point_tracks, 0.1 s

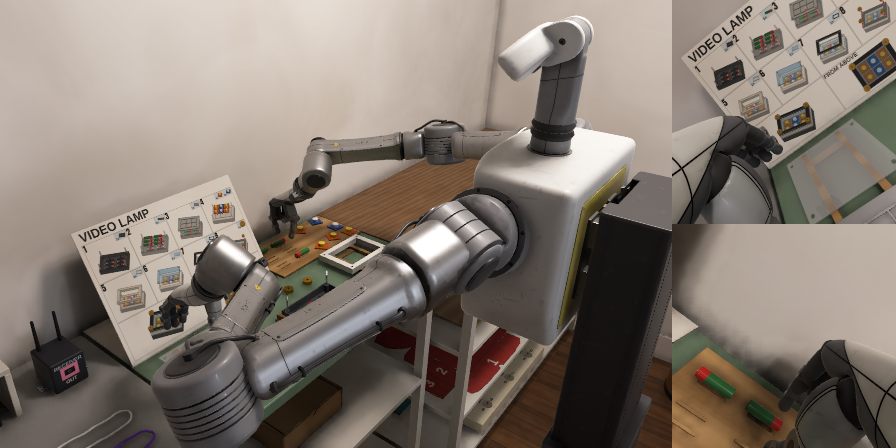R -146 21 1682, -1 89 45, -79 -28 55, 18, tips 15 26 134, 17 75 135, 7 47 80, -11 43 71. L -259 211 1148, -1 89 45, 78 29 -56, 104, tips 8 17 129, 25 -119 131, 6 -119 132, -11 -120 128. Base. Camera 830, 1 -89 -45
0: (281.8, 191.5, 1.627)
1: (288.3, 232.5, 1.671)
2: (278.2, 228.5, 1.692)
3: (0.015, 0.026, 0.134)
4: (0.017, 0.075, 0.135)
5: (0.007, 0.047, 0.080)
6: (-0.011, 0.043, 0.071)
10: (194.1, 279.4, 1.094)
11: (221.9, 345.5, 1.113)
12: (180.0, 320.5, 1.183)
13: (0.008, 0.017, 0.129)
14: (0.025, -0.119, 0.131)
15: (0.006, -0.119, 0.132)
16: (-0.011, -0.120, 0.128)
base: (0.000, 0.000, 0.000)

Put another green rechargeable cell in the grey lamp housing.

0: (277.5, 193.8, 1.631)
1: (283.3, 234.3, 1.676)
2: (274.9, 231.0, 1.694)
3: (0.016, 0.031, 0.134)
4: (0.017, 0.071, 0.135)
5: (0.006, 0.047, 0.080)
10: (194.2, 279.4, 1.095)
11: (222.0, 345.5, 1.114)
12: (180.1, 320.4, 1.183)
13: (0.008, 0.016, 0.129)
14: (0.025, -0.118, 0.131)
15: (0.006, -0.120, 0.131)
